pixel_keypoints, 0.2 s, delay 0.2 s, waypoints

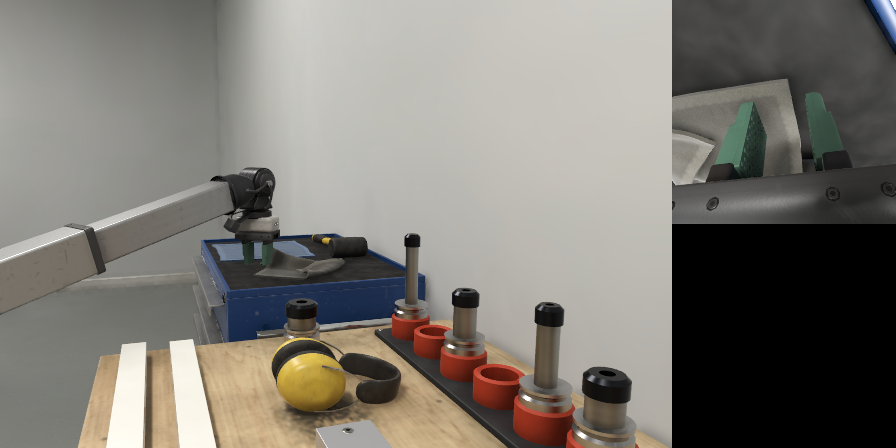R -187 84 1337, 0 99 14, -96 -3 27, 35. Camera 369, 0 -99 -14

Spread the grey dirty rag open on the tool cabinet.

R421494501431568502410566501
